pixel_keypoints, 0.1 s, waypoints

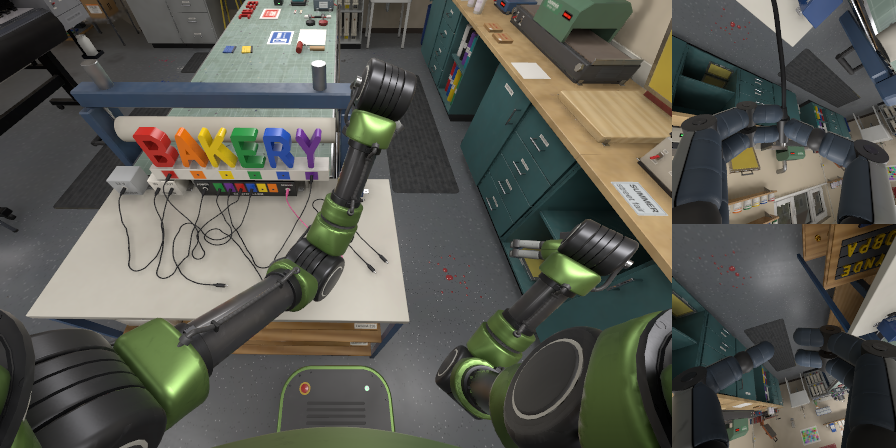R 485 73 661, -11 9 99, -98 -19 -10, 18, tips 0 -18 130, 12 17 130, -12 17 130. L 117 -239 623, 38 8 92, -60 -74 31, 2, tips 0 9 125, 12 -10 130, -12 -10 131. Base. Head 0 55. Camera 747, 0 -57 -82

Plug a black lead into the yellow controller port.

R731541500691543500675538499t500500500i500501500m500501500 L535263349549303371554309375t500484489i500515490m500518489 B500500500
